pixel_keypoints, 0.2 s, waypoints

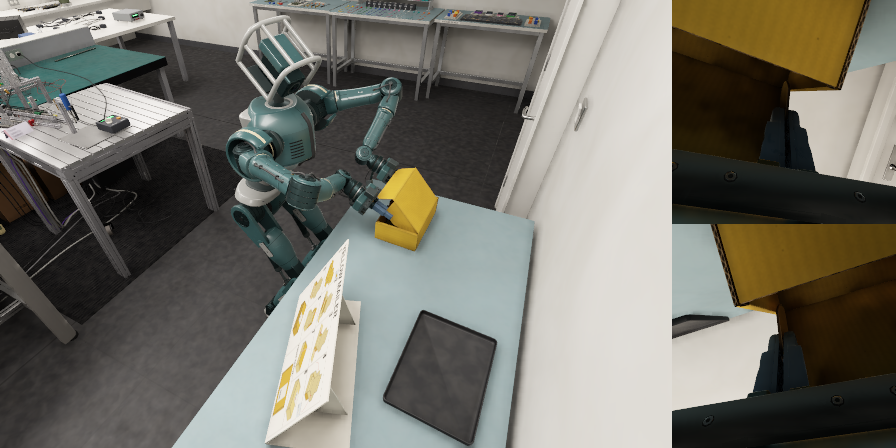R 186 -32 1266, 81 58 -10, 52 -62 59, 2. L 282 -155 1403, 85 53 -4, 37 -54 75, 2. Base. Camera 926, -1 -75 -66

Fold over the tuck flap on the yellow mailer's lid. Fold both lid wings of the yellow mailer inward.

R524456499551488502553485497 L545414500574436505571442498 B500500500
